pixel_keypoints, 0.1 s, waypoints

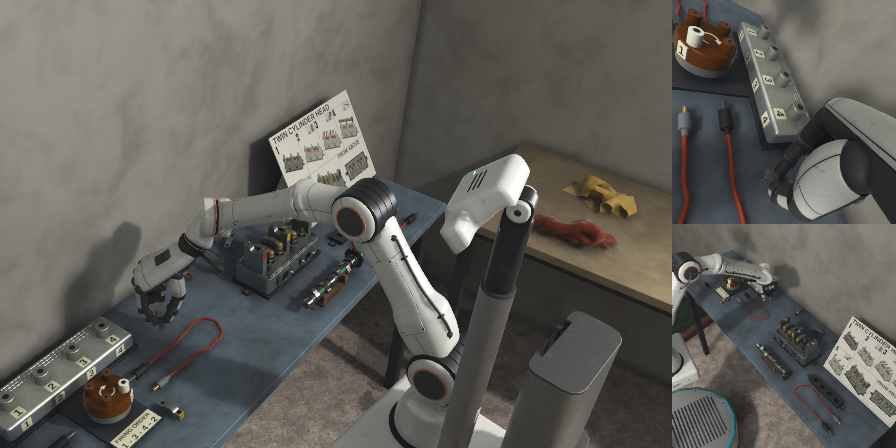R -412 220 1760, -9 81 58, -95 11 -30, 0, tips 21 52 176, 23 81 178, 10 64 90, -14 60 80, -31 59 73. Base. Camera 2146, 9 -80 -59

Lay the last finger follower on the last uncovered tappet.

R326577499334634499323635500t501513496i502488496m500501499r500500500l501500500 B500500500
